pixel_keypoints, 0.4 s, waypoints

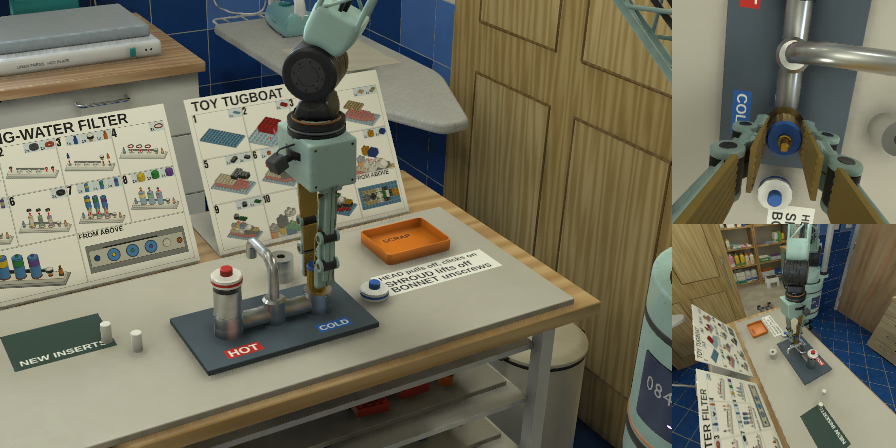R -30 70 1621, 0 90 44, -46 -39 79, 33. Camera 886, 1 -90 -44

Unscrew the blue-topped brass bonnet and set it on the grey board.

R480432491483536500478530483
